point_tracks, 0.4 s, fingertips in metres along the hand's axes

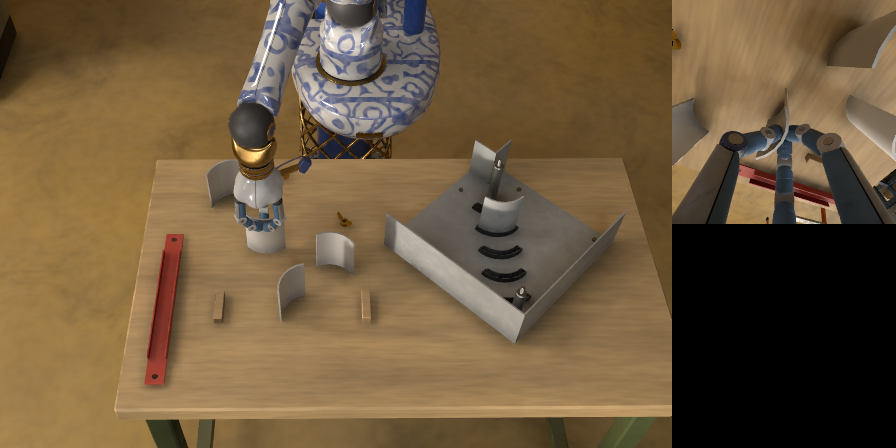R -135 -2 1509, 0 63 78, -5 78 -63, 1, tips 0 -10 146, 7 4 146, -7 5 145. Base. Camera 2141, 1 -62 -79
0: (257.3, 178.8, 1.415)
1: (262.8, 217.6, 1.515)
2: (261.6, 226.5, 1.502)
3 thumb: (0.000, -0.010, 0.146)
4 index: (0.007, 0.004, 0.146)
5 middle: (-0.007, 0.005, 0.145)
base: (0.000, 0.000, 0.000)

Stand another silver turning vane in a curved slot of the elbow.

0: (257.8, 173.6, 1.404)
1: (263.4, 213.3, 1.504)
2: (262.2, 221.7, 1.492)
3 thumb: (0.000, 0.002, 0.141)
4 index: (-0.006, -0.004, 0.137)
5 middle: (0.004, -0.004, 0.138)
